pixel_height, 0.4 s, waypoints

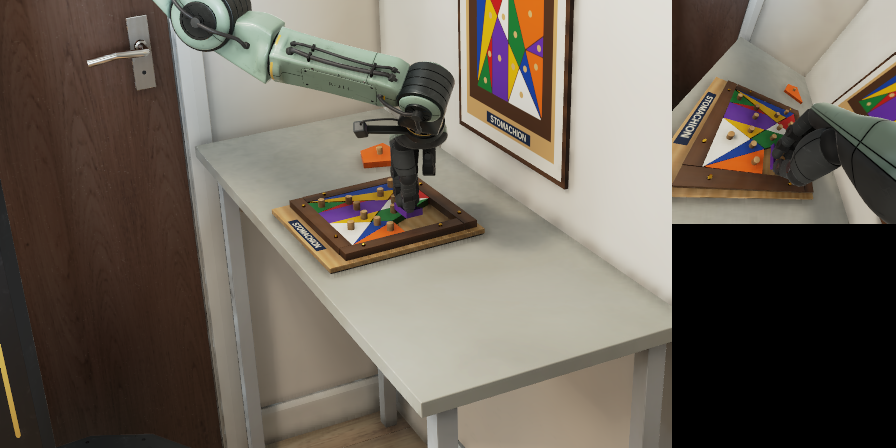R 72 758 1670, -1 100 3, -3 -3 100, 1, tips 19 44 148, 31 62 150, 9 67 149, -14 52 68. Base. Camera 834, -3 43 90, 100 6 0

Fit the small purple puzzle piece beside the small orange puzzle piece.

R408201070500500500499t500507498i499497499m500496498r500500500 B500500500
